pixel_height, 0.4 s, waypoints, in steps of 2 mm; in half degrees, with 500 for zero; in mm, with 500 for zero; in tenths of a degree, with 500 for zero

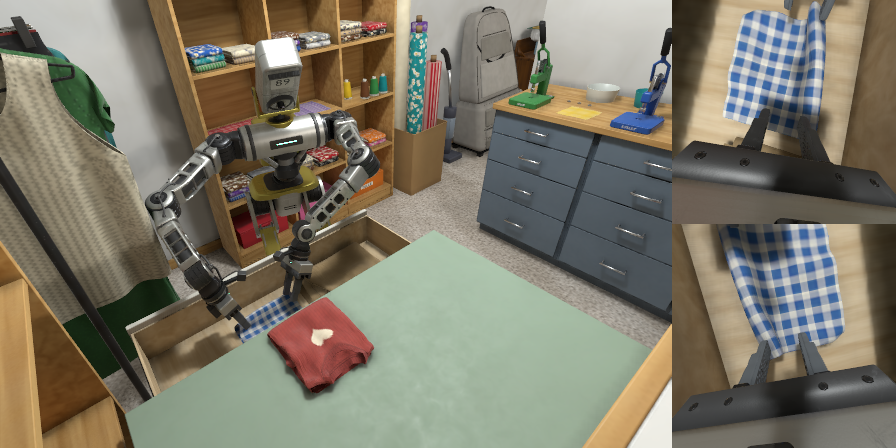R -334 845 742, 35 94 5, 60 -18 -78, 40. L -203 846 844, -28 87 -41, -60 17 78, 40. Base. Camera 1523, -4 57 82, 100 7 0

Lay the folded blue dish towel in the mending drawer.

R238309361491502512500 L287282359497500498505
